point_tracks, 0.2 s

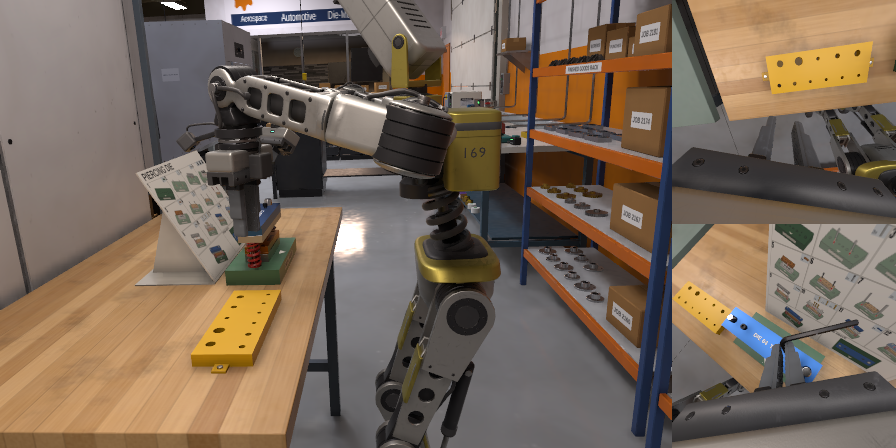R -190 -129 1297, -41 89 -18, -67 -16 73, 5. L -139 3 801, 4 97 25, 41 -25 88, 23. Base. Camera 1283, -4 -97 -25
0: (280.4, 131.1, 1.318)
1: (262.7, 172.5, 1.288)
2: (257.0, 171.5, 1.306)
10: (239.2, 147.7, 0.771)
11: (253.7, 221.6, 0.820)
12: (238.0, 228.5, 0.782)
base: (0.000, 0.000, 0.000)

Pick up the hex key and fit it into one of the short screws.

0: (283.5, 127.2, 1.277)
1: (259.2, 165.0, 1.234)
2: (254.5, 164.4, 1.249)
10: (239.3, 147.8, 0.771)
11: (253.8, 221.7, 0.820)
12: (238.2, 228.6, 0.782)
